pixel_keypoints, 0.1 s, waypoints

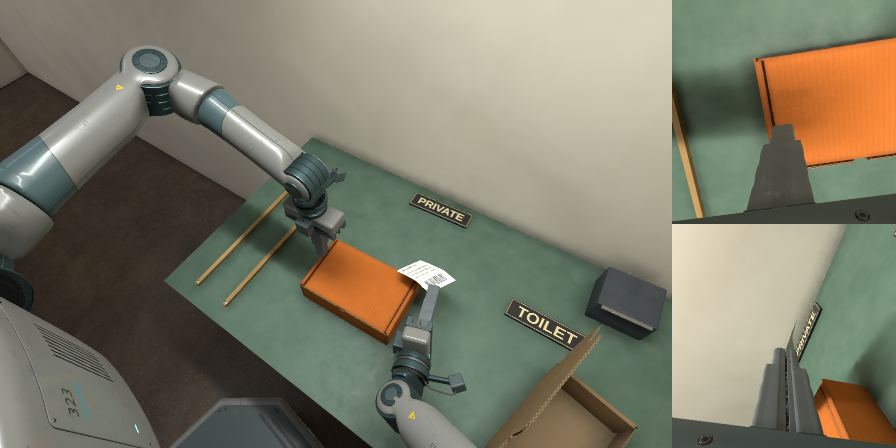R 210 147 845, 38 -65 66, 13 75 65, 0. L -33 62 943, 10 58 81, 83 41 -39, 0. Base. Camera 946, -9 -57 -81

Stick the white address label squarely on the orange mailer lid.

R535668530533590530534596531 L479494501490540499481533502 B500500500
